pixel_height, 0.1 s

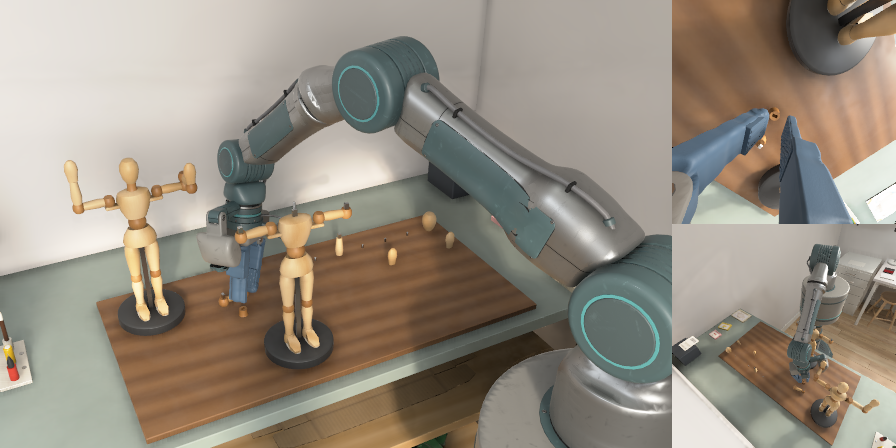R -173 781 1063, -9 98 -19, -39 -21 -90, 21. Camera 844, 0 51 86, 100 0 0

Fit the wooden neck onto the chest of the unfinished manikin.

R239296055
